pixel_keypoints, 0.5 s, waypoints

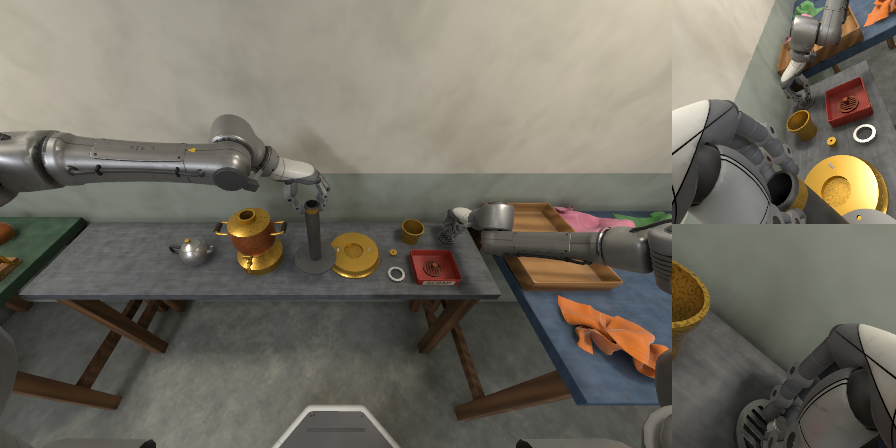R 421 32 880, 0 65 76, -10 -76 64, 10, tips 16 34 135, 25 58 136, 6 61 135, -11 62 131. L -68 -43 600, 9 67 74, -92 34 -18, 29, tips 16 -33 132, 28 -76 134, 5 -79 134, -12 -85 131. Base. Head 0 46. Camera 685, 0 -69 -72

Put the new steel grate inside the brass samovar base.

R625472482613509488611504480t501511497i499495498m500495499r500491500 L463413497467476500478470495t505477491i497510498m500510497r500500500 B500500500
